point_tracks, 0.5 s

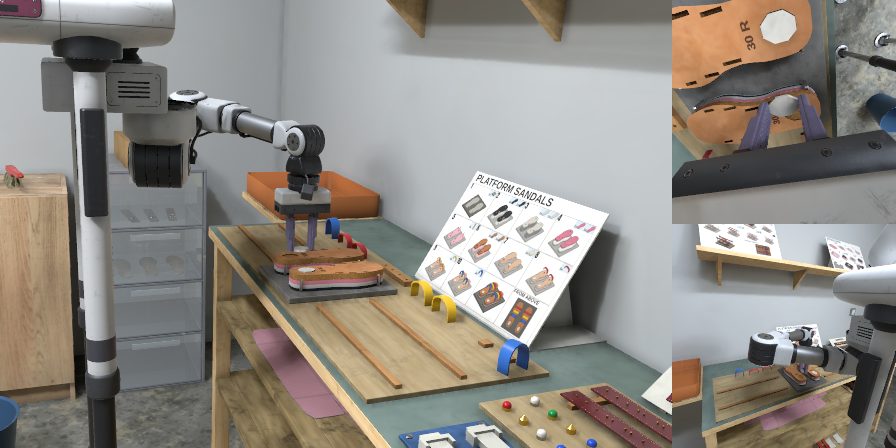R -76 44 1508, -5 97 24, -93 4 -37, 34. Base. Camera 508, 6 -97 -25
0: (302.0, 188.7, 1.479)
1: (311.6, 242.9, 1.518)
2: (287.6, 244.1, 1.498)
base: (0.000, 0.000, 0.000)

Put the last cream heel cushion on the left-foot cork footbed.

0: (292.6, 192.9, 1.502)
1: (300.9, 246.2, 1.541)
2: (279.3, 247.3, 1.522)
